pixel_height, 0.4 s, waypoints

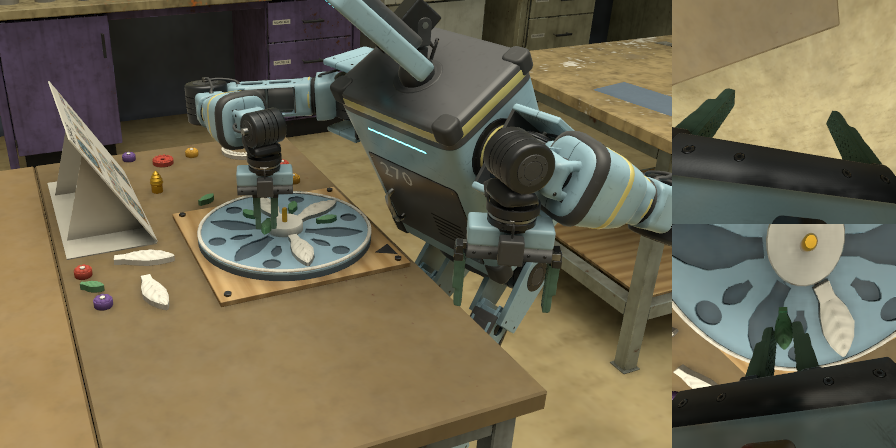R -136 747 1459, 0 100 1, 100 0 9, 21. L 238 592 931, 0 100 0, 99 0 -13, 110. Base. Camera 835, 1 46 89, 100 -1 0

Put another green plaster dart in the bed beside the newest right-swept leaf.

R275231077499502500495 L501298243
